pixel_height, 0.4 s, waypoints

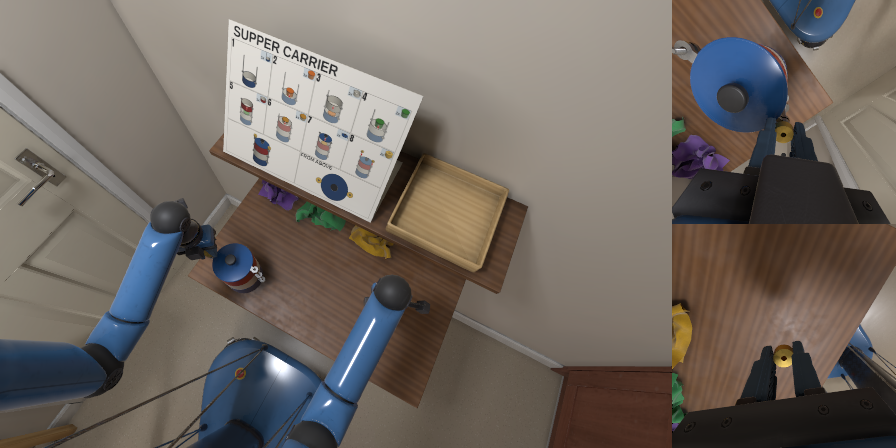R 127 890 135, 0 100 0, 4 0 -100, 23. L -336 857 285, 1 100 0, -98 1 -20, 22. Base. Camera 1037, 2 92 40, 100 -2 0

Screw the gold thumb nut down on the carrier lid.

R377310148500500500494 L207251180500500500514 B500500500
